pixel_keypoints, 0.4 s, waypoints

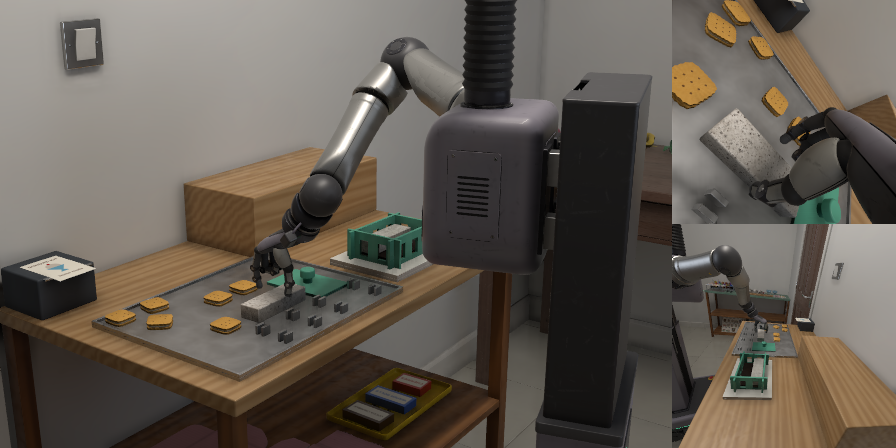R -109 108 1581, 1 95 30, -81 -17 56, 34, tips 13 8 105, 13 71 105, 6 37 63, -8 34 55. Base. Camera 1421, -1 -95 -30

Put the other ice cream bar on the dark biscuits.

R435504502t500500500i500500500m500500500r499500500
